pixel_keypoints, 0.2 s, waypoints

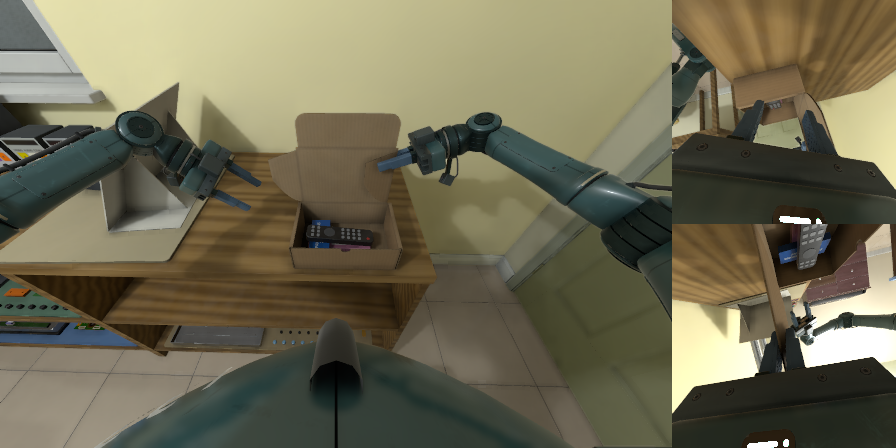R 107 -138 516, -94 25 24, 1 71 -71, 7. L -198 -69 514, 70 42 58, 24 -90 37, 55. Base. Head 0 45. Camera 1265, 0 -71 -71

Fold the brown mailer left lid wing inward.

R599383500544406496546413506 L358412551417428541411465528 B500500500
